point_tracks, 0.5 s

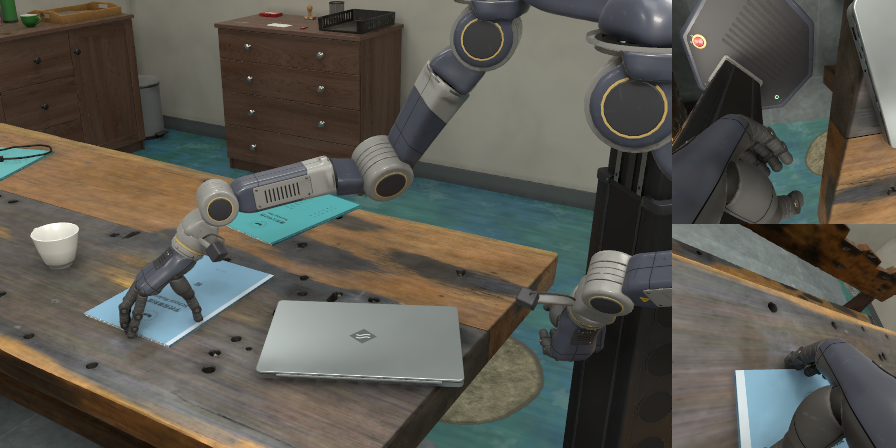R -300 174 1321, 1 89 45, -93 17 -33, 96, tips 15 -11 123, 21 106 124, 4 108 125, -13 107 122, -28 104 102. L 342 156 1215, -4 -17 99, -2 -99 -17, 29, tips 15 -25 124, 21 -69 125, 4 -69 125, -12 -69 122, -27 -72 109. Camera 698, -1 -92 -40
0: (156.0, 262.7, 1.266)
1: (196.5, 315.2, 1.340)
2: (130.0, 329.4, 1.302)
3: (0.015, -0.011, 0.123)
4: (0.021, 0.106, 0.124)
5: (0.004, 0.108, 0.125)
6: (-0.013, 0.107, 0.122)
7: (-0.028, 0.104, 0.102)
10: (573.6, 344.0, 1.097)
11: (548.1, 305.2, 1.211)
12: (547.2, 334.6, 1.219)
13: (0.015, -0.025, 0.124)
14: (0.021, -0.069, 0.125)
15: (0.004, -0.069, 0.125)
16: (-0.012, -0.069, 0.122)
17: (-0.027, -0.072, 0.109)

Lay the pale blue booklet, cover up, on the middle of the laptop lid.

0: (185.5, 251.1, 1.316)
1: (222.6, 306.6, 1.374)
2: (163.6, 311.4, 1.366)
3: (0.018, -0.008, 0.123)
4: (0.021, 0.105, 0.125)
5: (0.003, 0.100, 0.127)
10: (573.4, 344.0, 1.097)
11: (547.9, 305.0, 1.211)
12: (547.1, 334.7, 1.219)
13: (0.015, -0.024, 0.125)
